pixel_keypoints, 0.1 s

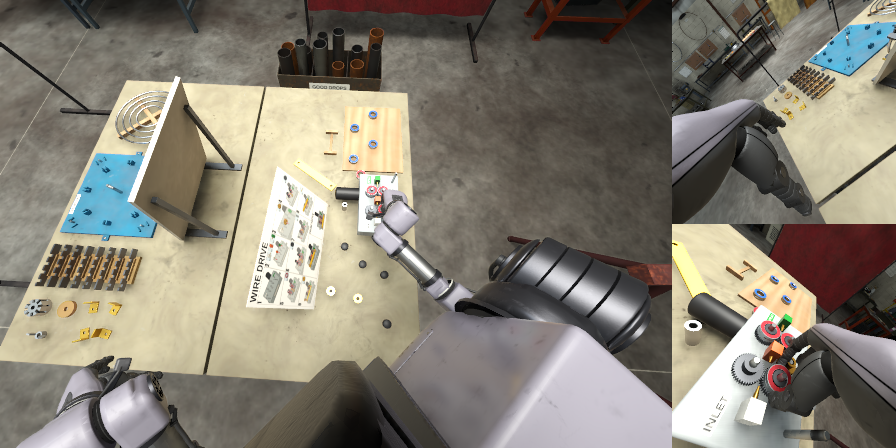R 177 -55 823, 0 32 95, 15 -94 32, 21, tips 15 21 124, 23 70 125, 5 45 63, -12 43 56, -28 40 51. L -441 314 480, 0 32 95, 99 16 -6, 96, tips 15 12 123, 26 -105 124, 5 -106 125, -16 -106 122, -40 -102 103. Base. Camera 842, 0 -32 -95

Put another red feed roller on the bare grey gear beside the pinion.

R555455499546481502547471497t500501500i500499500r500500500l500500500 L231750501320725500270709501
